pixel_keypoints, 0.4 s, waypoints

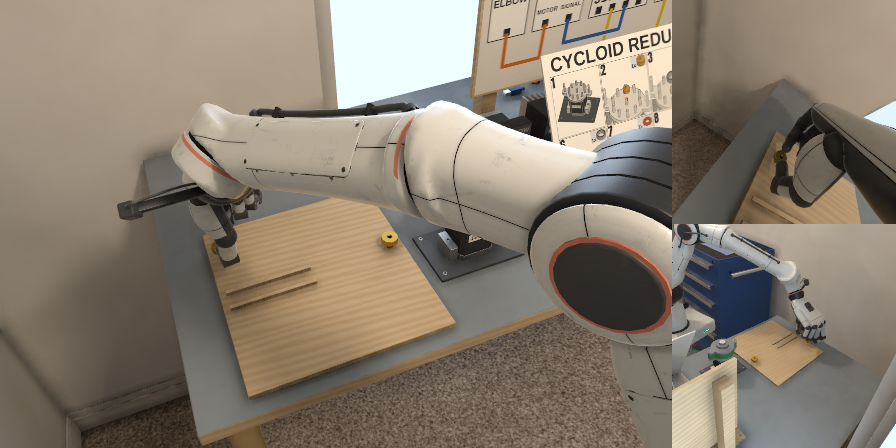R -171 33 867, 7 73 68, -36 -62 70, 6, tips 24 45 155, 26 84 157, 9 62 91, -14 58 82, -30 58 74. Camera 635, -7 -74 -67

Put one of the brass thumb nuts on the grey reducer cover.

R389376439408485446403474441t501508498i501493497m500502497r500502498l500501499
